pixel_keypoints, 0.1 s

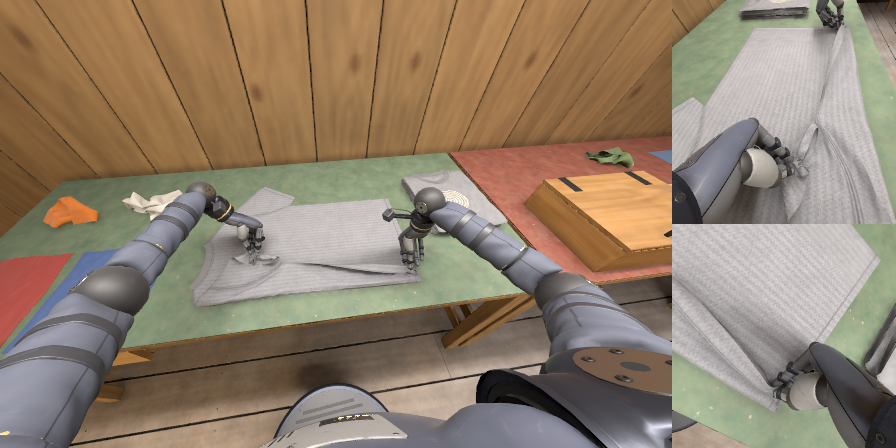R 225 124 691, 9 99 14, -10 -13 99, 0, tips 15 39 125, 22 52 126, 4 50 125, -12 47 122, -28 49 109. L -262 83 718, 7 95 31, -78 25 -58, 0, tips 14 -38 125, 20 -52 126, 4 -52 126, -12 -47 122, -28 -49 109. Base. Head -12 48. Camera 1427, 0 -67 -74

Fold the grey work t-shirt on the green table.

R571501492573559501570556501t501507495i498503498m500509500r499513500l499512501 L410483496415538500421535500t502493495i501498498m500494499r499487500l499488501 B500500500
